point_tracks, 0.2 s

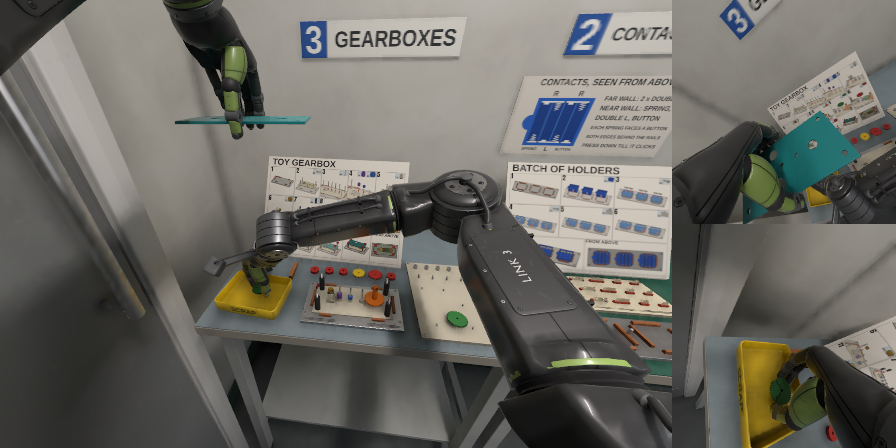R -178 147 570, 0 85 52, -63 -41 66, 33, tips 14 23 124, 24 70 125, 6 71 126, -10 43 56, -22 42 51. L -137 -154 372, 0 87 49, 0 49 -87, 76, tips 15 -3 125, 21 -94 126, 4 -93 125, -12 -93 122, -27 -94 107. Base. Camera 445, 0 -87 -50
0: (250.1, 244.4, 0.507)
1: (264.4, 292.1, 0.553)
2: (254.8, 279.2, 0.587)
3: (0.014, 0.023, 0.124)
4: (0.024, 0.070, 0.125)
5: (0.006, 0.071, 0.126)
6: (-0.010, 0.043, 0.056)
7: (-0.022, 0.042, 0.051)
10: (229.0, 23.5, 0.313)
11: (234.7, 127.6, 0.330)
12: (255.1, 119.4, 0.414)
13: (0.015, -0.003, 0.125)
14: (0.021, -0.094, 0.126)
15: (0.004, -0.093, 0.125)
16: (-0.012, -0.093, 0.122)
17: (-0.027, -0.094, 0.107)
base: (0.000, 0.000, 0.000)

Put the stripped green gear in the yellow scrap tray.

0: (250.5, 250.2, 0.513)
1: (263.2, 294.9, 0.563)
2: (256.4, 285.6, 0.588)
3: (0.016, 0.033, 0.122)
4: (0.023, 0.066, 0.124)
5: (0.006, 0.064, 0.123)
6: (-0.011, 0.043, 0.056)
7: (-0.021, 0.042, 0.051)
10: (229.0, 23.6, 0.314)
11: (236.7, 126.8, 0.337)
12: (253.9, 119.9, 0.408)
13: (0.014, -0.016, 0.126)
14: (0.021, -0.084, 0.127)
16: (-0.012, -0.090, 0.122)
17: (-0.027, -0.095, 0.107)
